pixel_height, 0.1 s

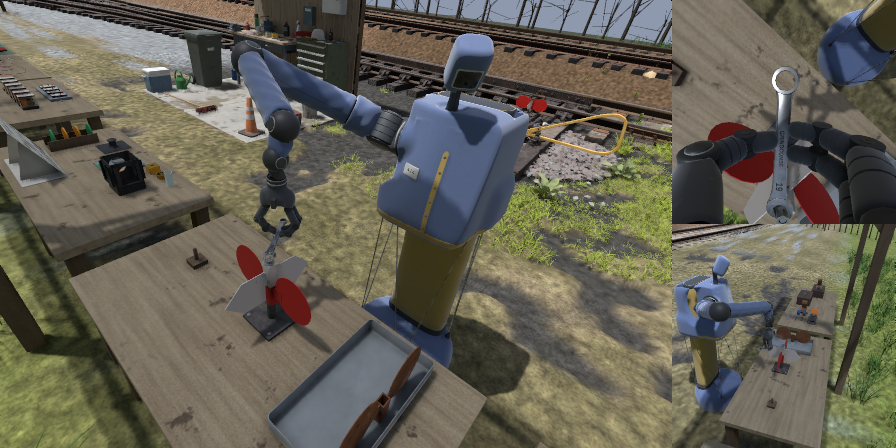R -145 688 940, 0 100 0, 99 -1 -12, 10, tips 0 -19 160, 15 14 160, -15 14 160. Base. Camera 945, 4 56 83, 100 -6 0

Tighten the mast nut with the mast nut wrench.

R280232258499504500490t500516489i500489495m500487493 B500500500
